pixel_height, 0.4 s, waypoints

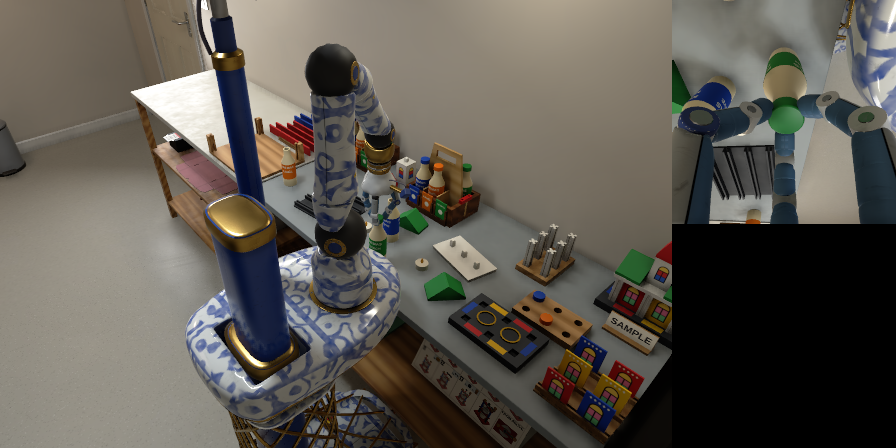R 84 777 1054, 0 100 0, -97 0 -24, 22, tips 0 -18 145, 19 10 145, -15 9 145. Base. Camera 947, -2 60 80, 100 4 0

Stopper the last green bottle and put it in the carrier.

R388187245501506500485t500522488i473485483m525485483 B500500500
